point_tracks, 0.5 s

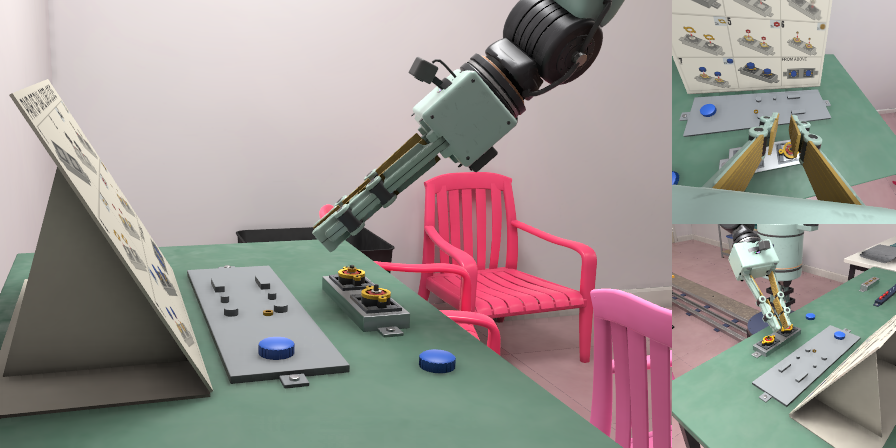R 0 3 941, -74 65 14, 0 -21 98, 22. Camera 293, 2 -98 -21
0: (408.9, 160.6, 0.924)
1: (334.8, 229.5, 0.920)
2: (334.7, 222.0, 0.962)

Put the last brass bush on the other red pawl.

0: (367.3, 173.1, 0.912)
1: (298.8, 245.5, 0.875)
2: (287.2, 237.2, 0.915)
